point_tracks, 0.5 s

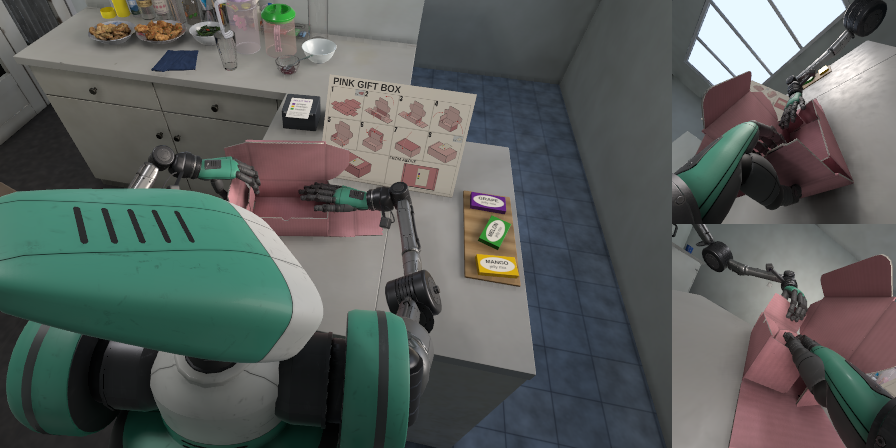R -25 -17 1145, -58 52 63, -80 -53 -29, 30, tips 55 104 75, 26 143 97, 4 153 102, -18 144 98, -39 125 83. L -248 -81 1072, 36 53 77, -91 38 16, 55, tips 15 -12 124, 21 -82 126, 4 -82 125, -13 -82 121, -28 -84 109. Base. Camera 1672, 2 -64 -76
0: (351.4, 193.5, 1.070)
1: (333.1, 221.7, 1.153)
2: (319.3, 212.5, 1.138)
3: (0.055, 0.104, 0.075)
4: (0.026, 0.143, 0.097)
5: (0.004, 0.153, 0.102)
6: (-0.018, 0.144, 0.098)
7: (-0.039, 0.125, 0.083)
10: (216.6, 164.1, 0.979)
11: (230.5, 198.4, 1.078)
12: (255.0, 187.4, 1.066)
13: (0.015, -0.012, 0.124)
14: (0.021, -0.082, 0.126)
15: (0.004, -0.082, 0.125)
16: (-0.013, -0.082, 0.121)
17: (-0.028, -0.084, 0.109)
base: (0.000, 0.000, 0.000)

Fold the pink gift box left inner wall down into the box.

0: (351.2, 196.3, 1.079)
1: (333.4, 224.9, 1.161)
2: (319.4, 215.5, 1.147)
3: (0.056, 0.103, 0.076)
5: (0.004, 0.153, 0.103)
7: (-0.041, 0.121, 0.087)
10: (191.4, 149.0, 0.935)
11: (208.9, 185.9, 1.034)
12: (234.0, 173.1, 1.023)
13: (0.015, -0.011, 0.124)
16: (-0.013, -0.081, 0.121)
